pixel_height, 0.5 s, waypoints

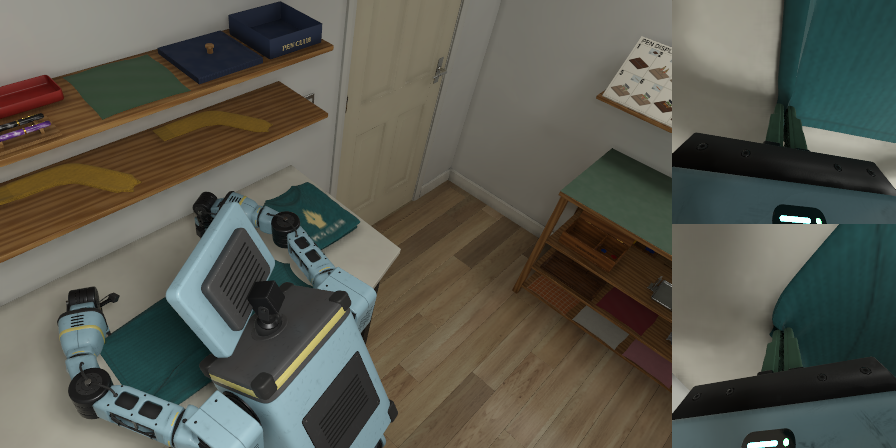R -357 1428 1303, 0 100 0, 70 -1 -71, 3. L -627 1431 878, -1 100 -1, 69 0 -72, 4. Base. Camera 1456, 6 70 71, 100 -8 0

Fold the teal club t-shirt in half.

R211241054500500500502 L100338031500501499496
